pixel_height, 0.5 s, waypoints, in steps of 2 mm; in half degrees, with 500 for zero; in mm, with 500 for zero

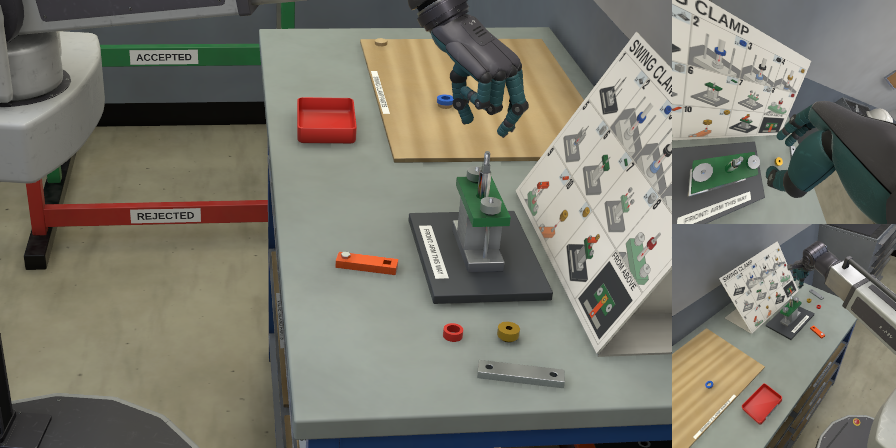R 208 569 1251, 4 100 -1, 81 -4 -58, 40, tips 15 19 121, 24 75 123, 6 75 123, -8 31 78, -18 32 70. Camera 1661, 1 50 86, 100 -3 0

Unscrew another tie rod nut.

R493179505504528496499t500500500i500500500r500500500l500500500
